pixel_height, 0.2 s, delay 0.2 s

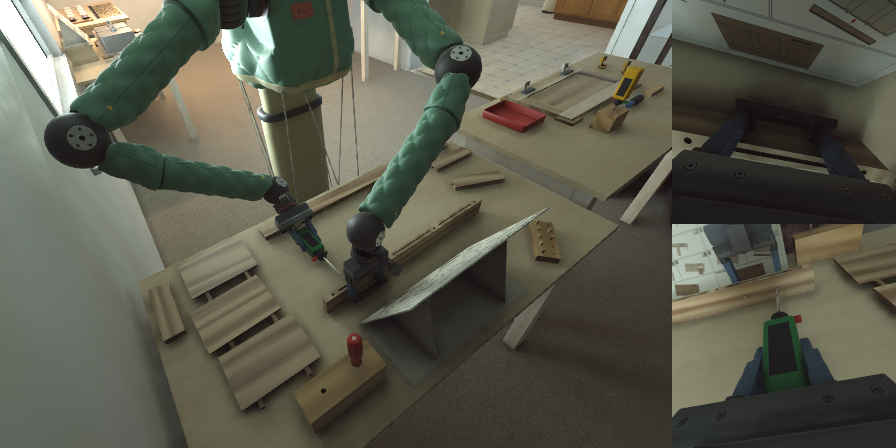R -128 737 689, 53 44 -73, -81 0 -59, 42. L 31 748 535, 1 100 0, -81 1 -59, 86. Base. Camera 782, -5 69 72, 100 7 0

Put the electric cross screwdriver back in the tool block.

R310242046500500500490 L365284034500500500518 B500500500
